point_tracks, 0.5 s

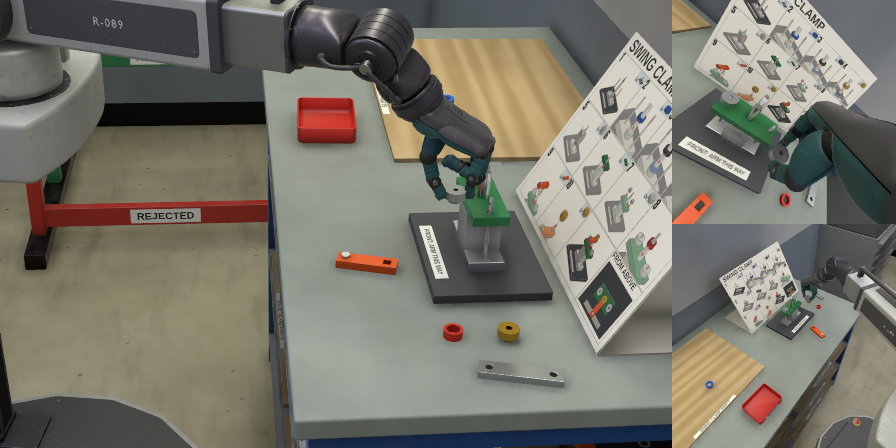R 156 -44 1385, -3 86 51, 100 1 5, 6, tips 15 28 122, 16 64 123, 7 33 70, -8 29 64, -17 31 56. Camera 1661, 3 -86 -50
0: (464.5, 103.1, 1.325)
1: (446.1, 188.8, 1.385)
2: (466.1, 188.9, 1.386)
3: (0.015, 0.028, 0.122)
4: (0.016, 0.064, 0.123)
5: (0.007, 0.033, 0.070)
6: (-0.008, 0.029, 0.064)
7: (-0.017, 0.031, 0.056)

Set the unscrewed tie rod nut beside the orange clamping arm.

0: (427.4, 133.7, 1.326)
1: (414.6, 215.9, 1.391)
2: (427.3, 221.1, 1.380)
3: (0.016, 0.043, 0.117)
4: (0.018, 0.051, 0.120)
6: (-0.008, 0.029, 0.063)
7: (-0.017, 0.031, 0.057)
